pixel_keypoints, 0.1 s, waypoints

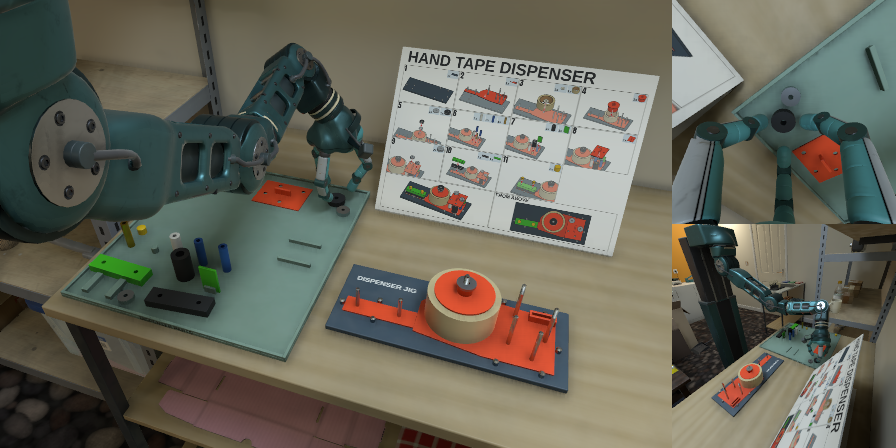R -1 -72 988, 1 78 63, -100 6 -6, 44, tips 0 -30 152, 26 15 152, -26 15 152. Base. Camera 614, -1 -78 -63

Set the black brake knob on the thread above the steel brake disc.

R500367508517449508482452507t500500500i500500500m500500500 B500500499
